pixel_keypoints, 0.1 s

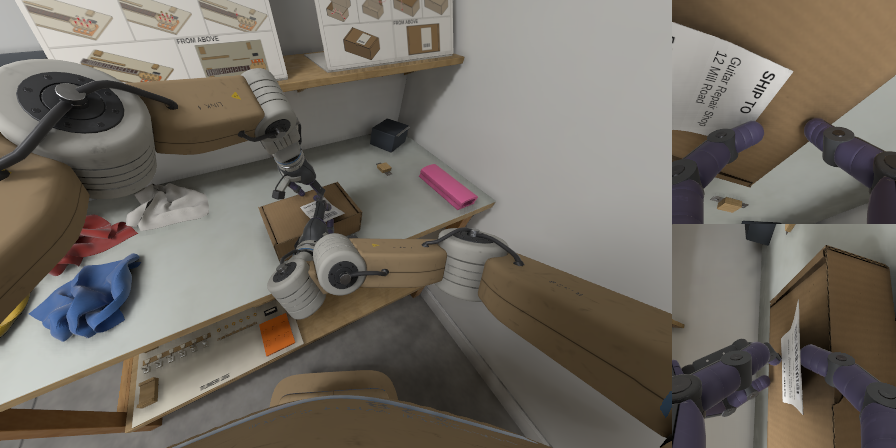R -17 -20 534, 17 -49 86, 15 87 47, 19, tips 0 -18 146, 0 18 146. L -76 -81 622, 14 38 92, -91 -32 27, 27, tips 0 22 146, 0 -22 146. Base. Head -3 49. Camera 1312, 0 -66 -75

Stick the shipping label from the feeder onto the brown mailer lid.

R480528501490473498493499504t500500500i500500500 L458415499463450500480459496t500507502i500499500
